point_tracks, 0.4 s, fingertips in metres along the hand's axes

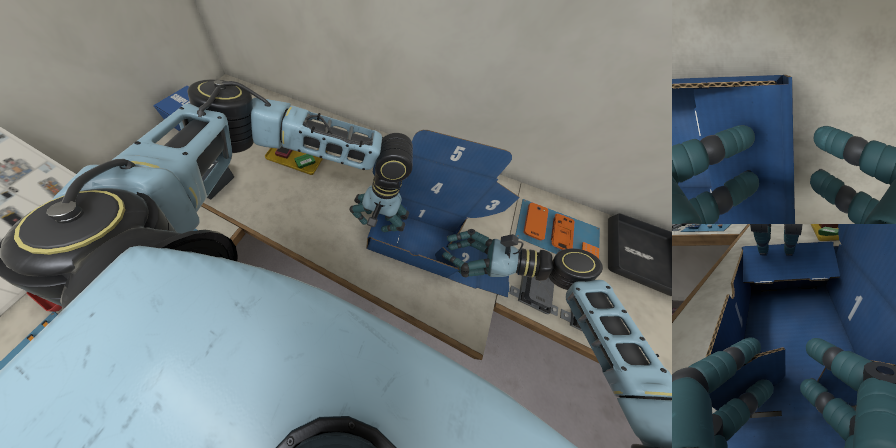R 297 69 578, -81 -10 58, 41 -80 43, 34, tips 19 -25 132, 19 25 131, -19 22 130, -19 -17 130. L 107 -3 602, -1 54 84, -91 -35 22, 37, tips 19 27 111, 19 -27 111, -19 -26 110, -19 27 112. Base. Head 29 63. Camera 600, 0 -45 -89
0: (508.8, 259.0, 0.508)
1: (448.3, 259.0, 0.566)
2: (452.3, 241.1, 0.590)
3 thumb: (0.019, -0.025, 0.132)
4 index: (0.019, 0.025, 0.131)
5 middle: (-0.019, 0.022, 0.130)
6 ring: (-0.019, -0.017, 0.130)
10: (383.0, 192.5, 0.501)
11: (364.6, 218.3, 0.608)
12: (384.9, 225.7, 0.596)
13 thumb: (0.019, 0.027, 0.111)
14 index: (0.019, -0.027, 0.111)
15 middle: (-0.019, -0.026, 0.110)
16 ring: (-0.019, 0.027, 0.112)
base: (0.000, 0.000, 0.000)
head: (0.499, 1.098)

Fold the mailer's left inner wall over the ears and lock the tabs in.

0: (507.9, 259.2, 0.511)
1: (447.1, 261.4, 0.566)
2: (452.2, 239.1, 0.595)
3 thumb: (0.019, -0.032, 0.131)
4 index: (0.019, 0.032, 0.131)
5 middle: (-0.019, 0.033, 0.130)
6 ring: (-0.019, -0.032, 0.131)
10: (382.6, 192.4, 0.503)
11: (364.2, 218.2, 0.610)
12: (384.5, 225.6, 0.597)
13 thumb: (0.019, 0.027, 0.112)
14 index: (0.019, -0.027, 0.112)
15 middle: (-0.019, -0.037, 0.111)
16 ring: (-0.019, 0.027, 0.111)
